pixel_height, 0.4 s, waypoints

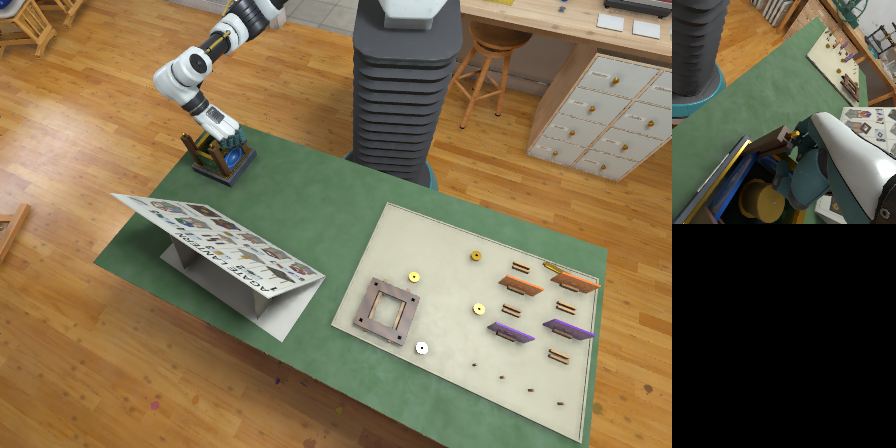R -332 732 657, -10 100 -2, 92 8 -37, 2, tips 17 34 106, 18 57 108, 6 45 63, -10 43 56, -22 42 51. Base. Camera 823, -3 88 47, 100 4 0

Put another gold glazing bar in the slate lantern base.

R232146087501500504498t500507496i501494497m500500500r500499500l500500500 B500500500
